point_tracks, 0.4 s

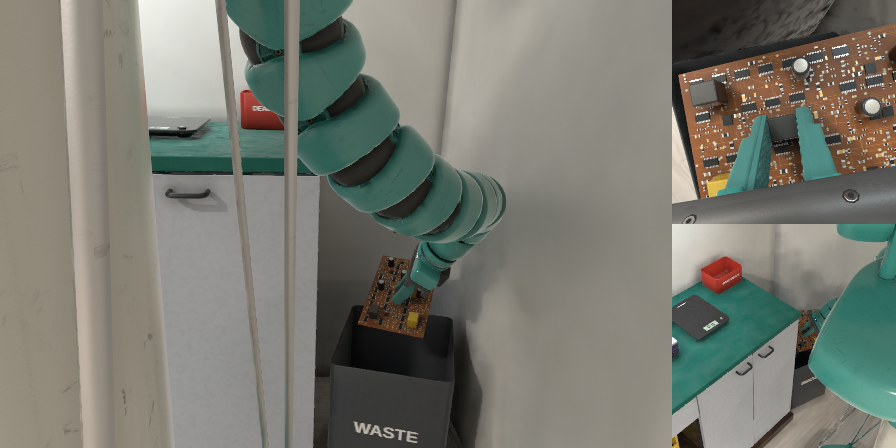R 130 140 988, -42 64 65, 30 -58 76, 21. Camera 899, 4 -95 -31
0: (431.5, 256.9, 0.911)
1: (397.1, 299.1, 0.973)
2: (401.2, 285.1, 1.004)

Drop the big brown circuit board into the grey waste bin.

0: (428.5, 281.7, 0.930)
1: (396.2, 318.9, 0.998)
2: (397.3, 311.5, 1.014)
